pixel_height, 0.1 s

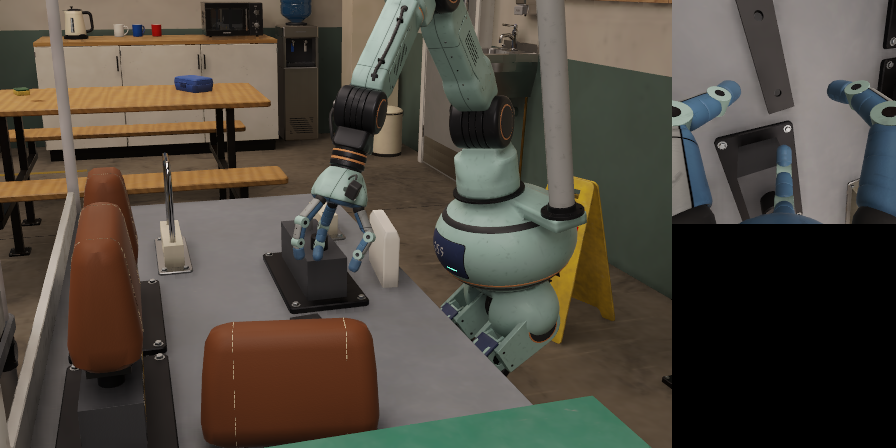R -17 433 1136, -23 93 -30, -93 -12 36, 90, tips 0 -53 146, 46 26 147, -46 26 147. Base. Camera 566, 0 31 95, 100 -1 0

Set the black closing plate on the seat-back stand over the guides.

R326284096515519481501t500500500i500500500m500500500 B500500500
